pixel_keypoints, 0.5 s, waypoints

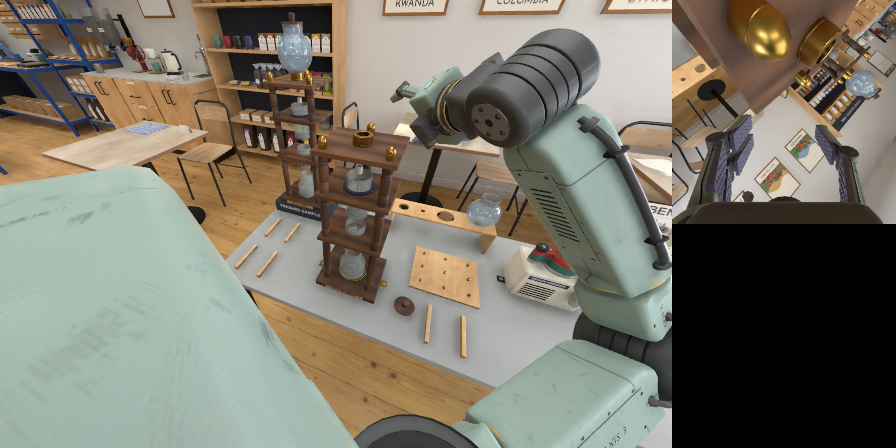R 145 -206 429, -10 -37 92, -68 -65 -33, 78. Base. Head 48 42. Camera 615, 0 -75 -67

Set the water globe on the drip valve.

R622361593598388568604309542 B500500500 E499500
